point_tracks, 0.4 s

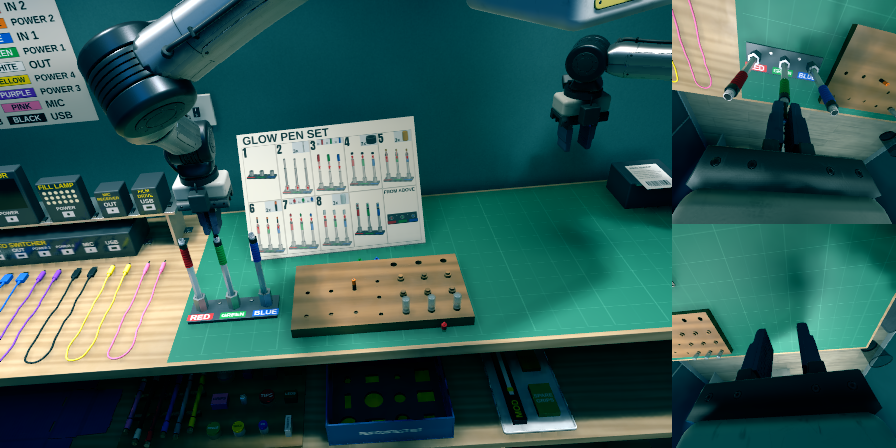R 495 -171 1098, 10 82 56, 99 -13 2, 32. L -238 1 1019, 9 82 56, 100 -8 -5, 7. Base. Camera 770, -9 -82 -56
0: (583.0, 84.6, 1.031)
1: (560.9, 142.2, 1.097)
2: (585.7, 139.0, 1.099)
10: (196.7, 168.4, 0.952)
11: (218.2, 222.7, 1.018)
12: (204.6, 223.8, 1.019)
base: (0.000, 0.000, 0.000)

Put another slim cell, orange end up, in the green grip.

0: (583.0, 84.6, 1.031)
1: (560.9, 142.2, 1.098)
2: (585.7, 139.0, 1.099)
10: (198.5, 173.7, 0.957)
11: (219.2, 227.4, 1.024)
12: (206.8, 228.4, 1.025)
